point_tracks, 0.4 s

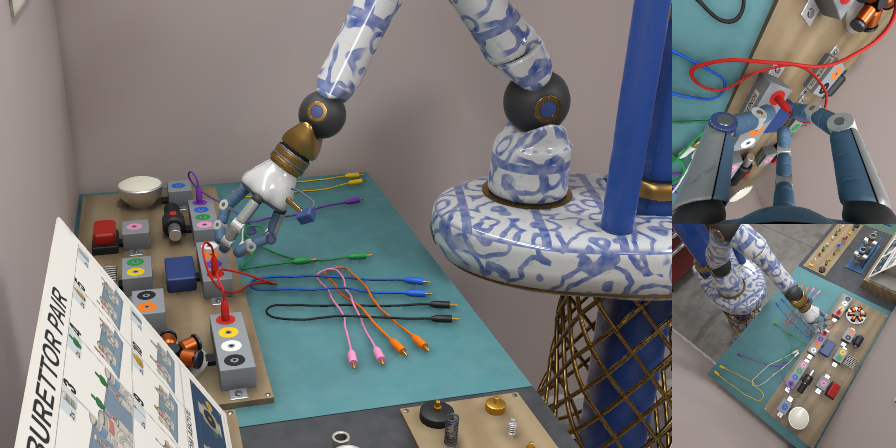R -169 30 1311, -59 80 13, -75 -48 -46, 23, tips 0 -20 147, 17 10 147, -17 10 147. Base. Camera 1476, 1 -91 -41
0: (272.5, 181.3, 1.296)
1: (239.8, 248.2, 1.321)
2: (217.8, 235.4, 1.301)
3: (0.000, -0.020, 0.147)
4: (0.017, 0.010, 0.147)
5: (-0.017, 0.010, 0.147)
base: (0.000, 0.000, 0.000)

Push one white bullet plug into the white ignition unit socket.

0: (285.8, 131.1, 1.271)
1: (252.3, 200.3, 1.297)
2: (229.9, 186.4, 1.276)
5: (-0.018, 0.010, 0.147)
